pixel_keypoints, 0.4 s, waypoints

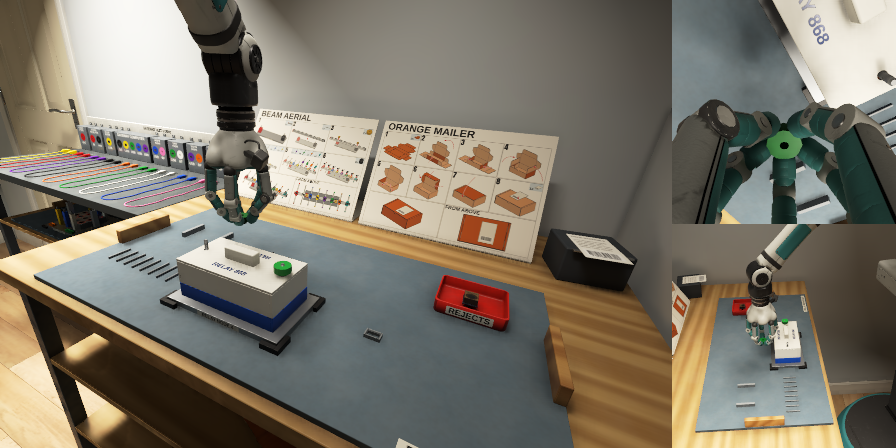R -169 -18 586, -5 92 38, -93 -18 31, 19, tips 0 -19 146, 17 -6 146, 10 14 146, -10 14 146, -16 -6 146. Base. Camera 338, 5 -92 -38

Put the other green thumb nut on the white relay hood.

R382371417395480442380482403t500512494i482506490m491483490r509486490l516507490 B500500500
